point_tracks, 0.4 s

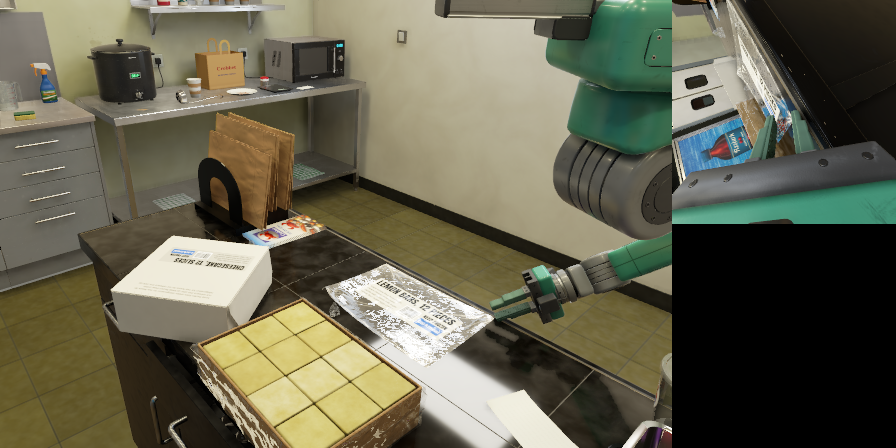R 346 184 1059, -90 38 21, 44 82 38, 22. Base. Camera 641, 1 -90 -43
0: (553.4, 289.3, 1.033)
1: (494.4, 302.0, 1.051)
2: (500.5, 316.6, 1.067)
base: (0.000, 0.000, 0.000)

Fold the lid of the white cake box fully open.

0: (564.7, 272.7, 1.013)
1: (504.4, 286.0, 1.031)
2: (510.6, 301.1, 1.047)
